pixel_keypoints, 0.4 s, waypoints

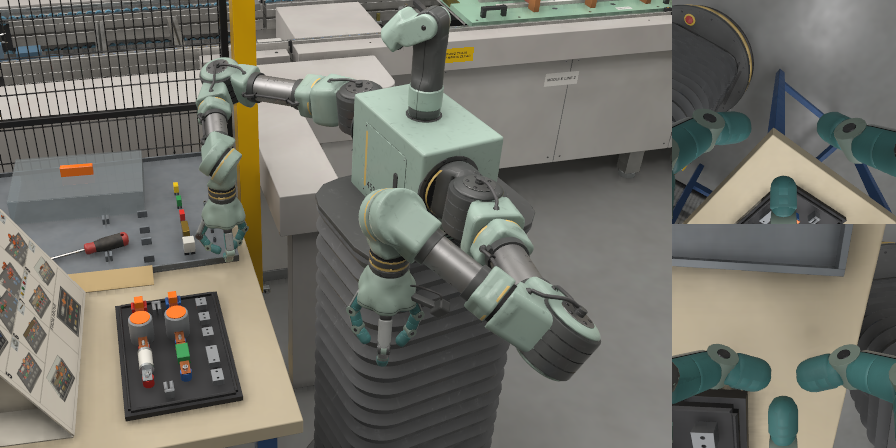R -249 67 1872, -3 83 55, 98 13 -14, 18, tips 0 -17 133, 15 8 133, -15 8 132. L 73 186 1288, -3 83 56, -7 55 -83, 47, tips 0 32 146, 27 -16 146, -27 -16 147. Base. Camera 2027, 3 -83 -56

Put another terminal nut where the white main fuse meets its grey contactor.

R374430572368492570385496568t500500500i500501500m500500500 L550585500545700499546654502t500500500i501500501m500500500 B500500500
